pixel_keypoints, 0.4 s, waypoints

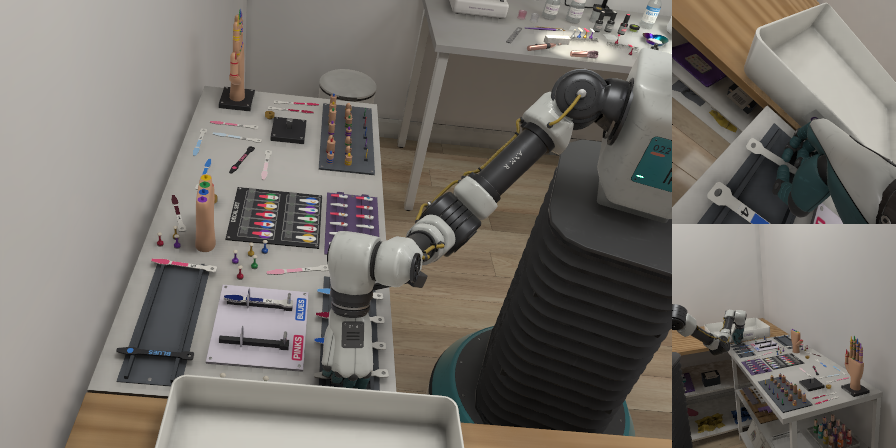R 24 253 1054, -13 63 77, 6 78 -62, 0, tips 18 36 105, 19 55 107, 7 44 67, -10 40 59, -21 40 54. Base. Camera 854, 11 -77 -63

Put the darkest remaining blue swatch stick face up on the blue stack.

R525670495t500502499i501497498m500501497r499502498l500502498 B500500500
